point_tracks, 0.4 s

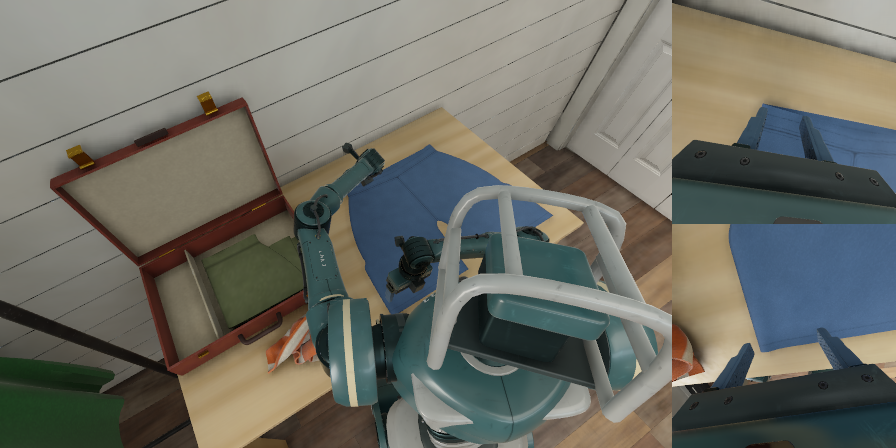R 192 187 989, 0 57 82, 87 -40 28, 89. L 67 -159 1210, -17 10 98, 87 -46 20, 46. Base. Camera 1006, -9 -54 -84
0: (410.1, 269.1, 0.891)
1: (386.7, 297.5, 0.974)
2: (418.0, 280.3, 1.004)
10: (363.0, 168.4, 1.092)
11: (362.4, 173.3, 1.217)
12: (346.1, 181.4, 1.203)
base: (0.000, 0.000, 0.000)

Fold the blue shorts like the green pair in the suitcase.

0: (401.1, 278.2, 0.902)
1: (387.7, 300.6, 0.996)
2: (406.6, 289.6, 1.010)
10: (362.9, 174.0, 1.116)
11: (362.3, 178.1, 1.240)
12: (346.4, 186.2, 1.227)
